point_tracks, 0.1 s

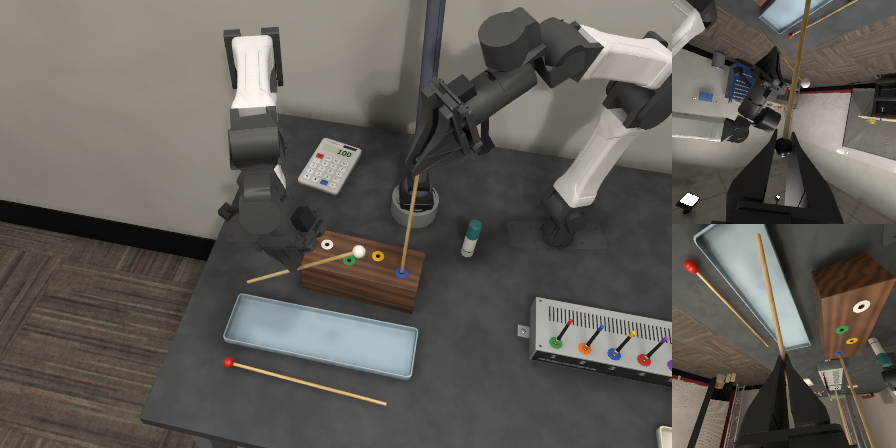R -75 71 970, 43 74 51, 41 -67 62, 5. L 117 -86 839, -82 56 7, 43 70 -57, 18. Camera 979, 0 -61 -79
0: (255.3, 211.3, 0.909)
1: (287.5, 270.1, 0.963)
2: (294.1, 259.6, 0.978)
10: (483.9, 116.8, 0.831)
11: (421.5, 172.4, 0.828)
12: (408.4, 156.0, 0.850)

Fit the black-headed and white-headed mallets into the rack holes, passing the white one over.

0: (255.4, 211.3, 0.909)
1: (288.2, 269.0, 0.964)
2: (293.6, 260.6, 0.977)
10: (481.3, 118.7, 0.832)
11: (417.3, 172.3, 0.833)
12: (407.8, 160.3, 0.849)
